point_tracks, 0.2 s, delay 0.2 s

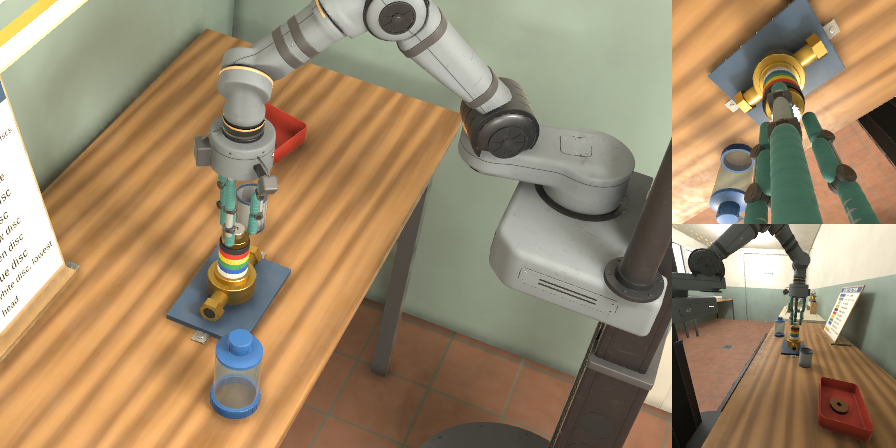R -163 5 1818, -11 74 67, 29 -62 73, 39. Camera 1394, 12 -74 -67
0: (239.0, 169.2, 1.738)
1: (228.2, 237.5, 1.796)
2: (241.1, 214.7, 1.839)

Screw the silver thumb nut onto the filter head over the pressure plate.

0: (239.0, 169.2, 1.737)
1: (245.5, 236.8, 1.801)
2: (224.5, 215.6, 1.833)
